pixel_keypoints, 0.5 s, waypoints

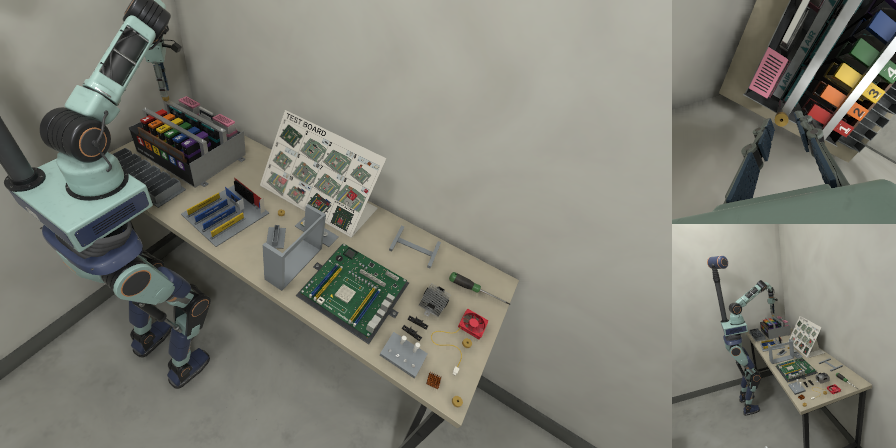R -665 -525 1473, -11 67 73, 20 74 -64, 39. Base. Camera 1009, 11 -67 -73

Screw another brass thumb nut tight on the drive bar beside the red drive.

R340268466342308466351321469 B500500500
